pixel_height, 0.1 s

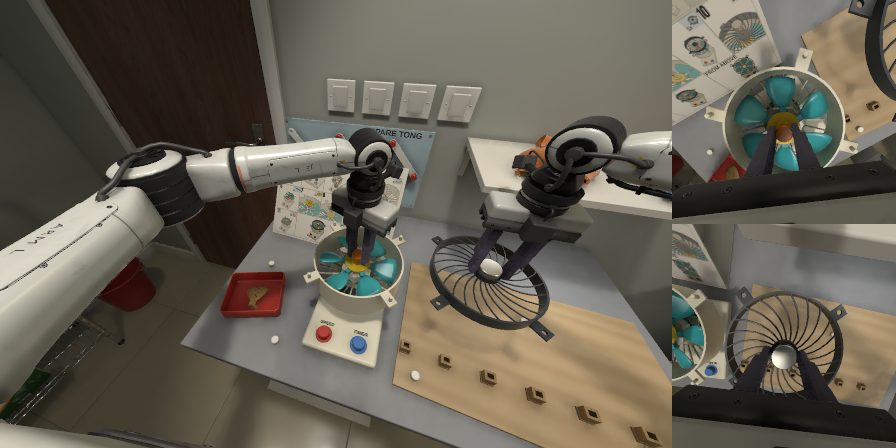R 315 377 277, 0 100 0, 96 0 -29, 51. L 54 417 346, 0 100 0, 76 0 -65, 28. Base. Head 10 42. Camera 585, 0 67 74, 100 0 0

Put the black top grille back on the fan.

R489267208500500500490 L357254167500502500516 B500500500 E501500
